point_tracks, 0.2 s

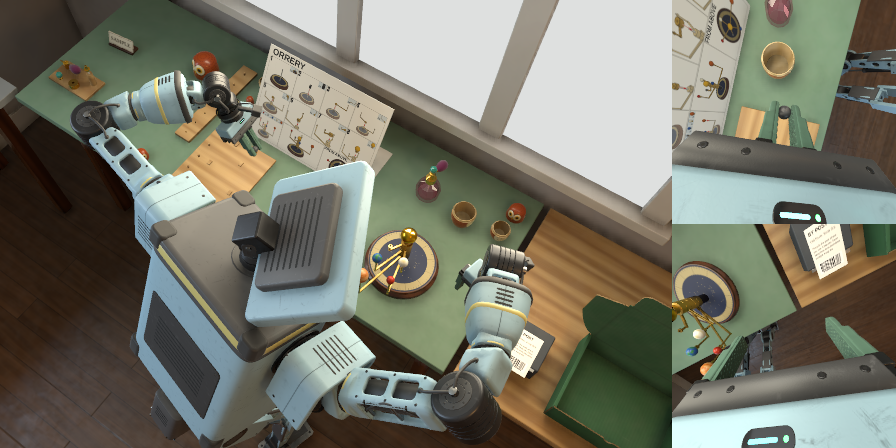R 323 180 1423, -3 48 88, 65 68 -35, 110. L -223 -206 1722, 37 63 68, -53 75 -40, 15. Base. Camera 1635, 2 -47 -88
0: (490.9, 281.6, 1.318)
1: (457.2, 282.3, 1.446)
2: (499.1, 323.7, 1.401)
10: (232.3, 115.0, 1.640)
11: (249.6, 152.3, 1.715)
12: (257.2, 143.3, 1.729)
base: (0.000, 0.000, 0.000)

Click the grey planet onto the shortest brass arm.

0: (490.9, 281.6, 1.318)
1: (457.2, 282.2, 1.446)
2: (499.1, 323.7, 1.401)
10: (247.2, 126.1, 1.622)
11: (266.5, 160.8, 1.701)
12: (270.5, 155.3, 1.709)
